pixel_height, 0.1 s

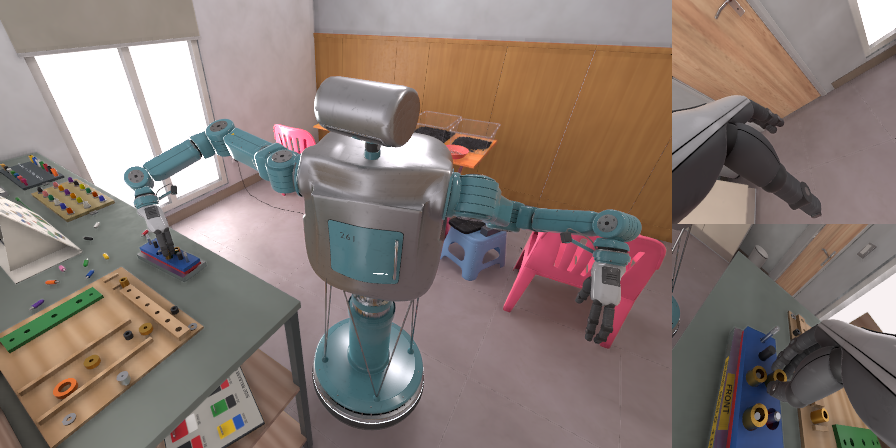R -516 614 786, 3 99 -13, 53 -13 -84, 12, tips 15 34 124, 23 61 125, 6 61 124. L 579 627 527, 0 100 0, 33 0 95, 96, tips 15 12 123, 21 -106 124, 4 -106 125. Base. Camera 676, -1 56 83, 100 1 0

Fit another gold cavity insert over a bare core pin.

R167250058508500501488t502520492i499489496m500490495 L585316050 B500500500
